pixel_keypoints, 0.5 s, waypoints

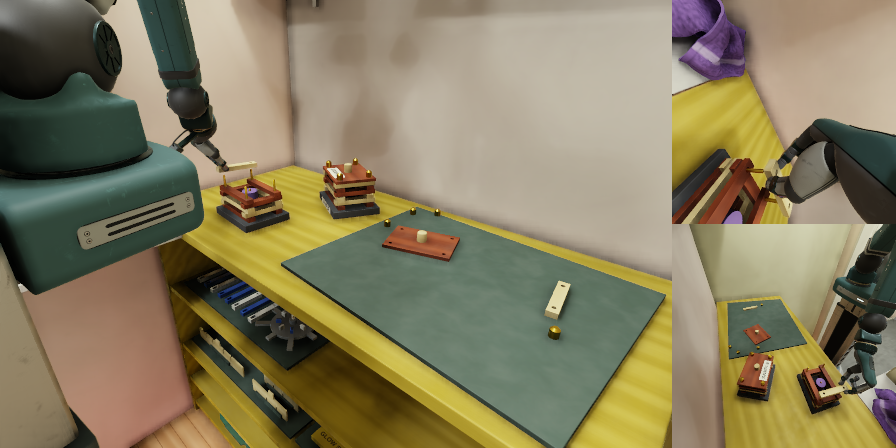R -292 -151 1012, 41 62 67, -61 -36 71, 8, tips 16 30 124, 16 60 126, 7 45 63. Base. Camera 424, -1 -91 -42

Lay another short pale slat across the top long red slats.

R355358504388413506384411501t501509498i501490497m500500500 B500500500
